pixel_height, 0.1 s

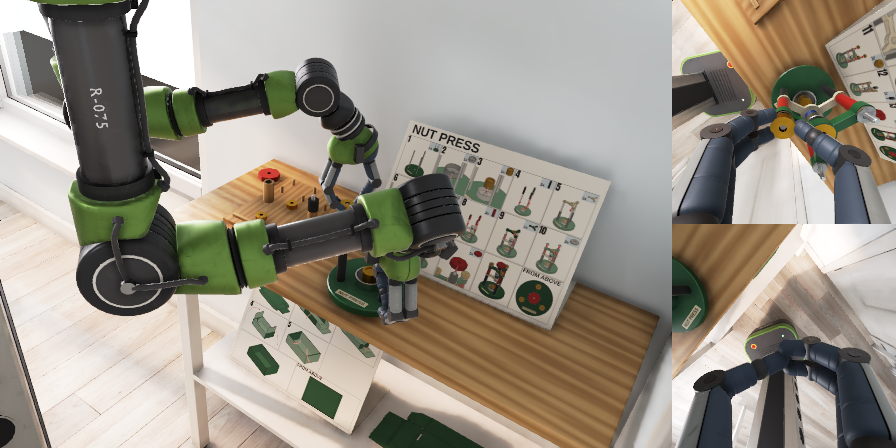R 117 593 676, 0 100 1, 26 0 -97, 0, tips 0 -4 128, 12 4 130, -12 5 130. L 60 569 949, 0 100 0, 96 0 26, 18, tips 0 19 145, 12 -16 146, -12 -16 146. Base. Camera 770, 4 55 84, 100 -7 0

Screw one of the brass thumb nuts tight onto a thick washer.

R388312177t500500500i500500499m500499500 L347201201500460500503t500502500i500498500m500498500 B500500500
